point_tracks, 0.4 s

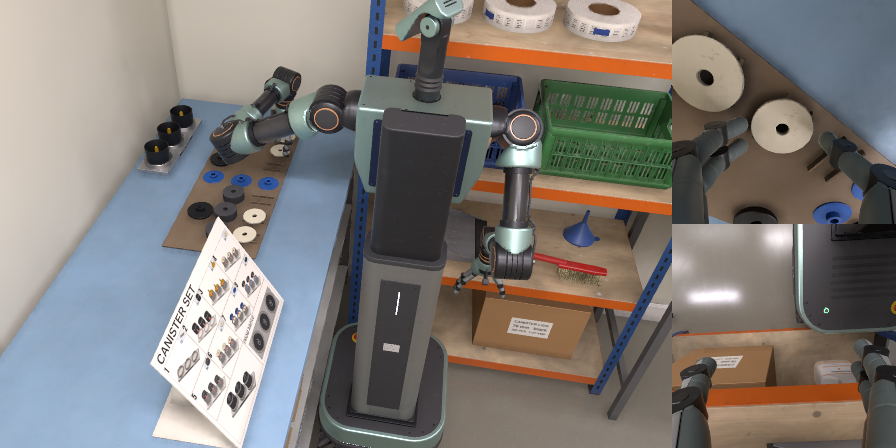R 466 218 2037, -4 75 66, -99 -14 10, 126, tips 0 -75 146, 12 74 147, -12 74 147. L -185 -262 2077, -14 78 61, 45 60 -67, 68, tips 0 42 145, 12 -42 147, -12 -43 147. Base. Camera 2070, 3 -75 -66
0: (485.5, 264.2, 1.957)
1: (501.0, 293.5, 2.029)
2: (455.7, 286.9, 2.044)
3: (0.000, -0.075, 0.146)
4: (0.012, 0.074, 0.147)
5: (-0.012, 0.074, 0.147)
10: (282.5, 112.0, 2.004)
11: (284.5, 151.0, 2.048)
12: (274.3, 137.4, 2.107)
13: (0.000, 0.042, 0.145)
14: (0.012, -0.042, 0.147)
15: (-0.012, -0.043, 0.147)
base: (0.000, 0.000, 0.000)

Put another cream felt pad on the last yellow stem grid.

0: (485.5, 264.2, 1.957)
1: (501.0, 293.5, 2.029)
2: (455.7, 286.8, 2.044)
10: (282.5, 115.8, 2.013)
11: (283.9, 153.7, 2.061)
12: (274.9, 141.7, 2.112)
13: (0.000, 0.036, 0.145)
14: (0.012, -0.036, 0.147)
15: (-0.012, -0.038, 0.147)
